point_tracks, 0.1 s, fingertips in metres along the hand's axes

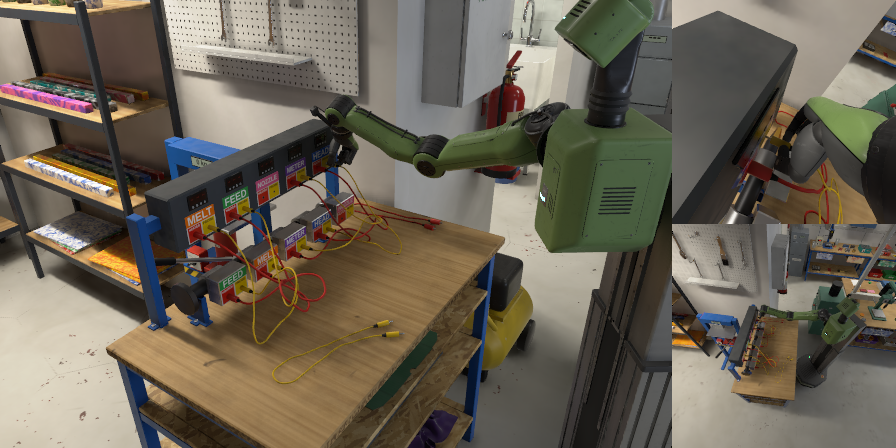R -5 -169 1679, -32 85 41, 55 -19 82, 0, tips 18 36 106, 19 56 108, 6 45 62, -10 44 55. Base. Camera 855, -3 -88 -47
0: (346.5, 130.6, 1.630)
1: (331.7, 167.5, 1.671)
2: (335.3, 166.8, 1.688)
3 thumb: (0.018, 0.036, 0.106)
4 index: (0.019, 0.056, 0.108)
5 middle: (0.006, 0.045, 0.062)
6 ring: (-0.010, 0.044, 0.055)
base: (0.000, 0.000, 0.000)

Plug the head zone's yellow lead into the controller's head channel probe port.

0: (345.9, 130.6, 1.632)
1: (330.8, 167.4, 1.672)
2: (334.5, 166.8, 1.689)
3 thumb: (0.020, 0.045, 0.102)
4 index: (0.022, 0.044, 0.099)
6 ring: (-0.010, 0.043, 0.055)
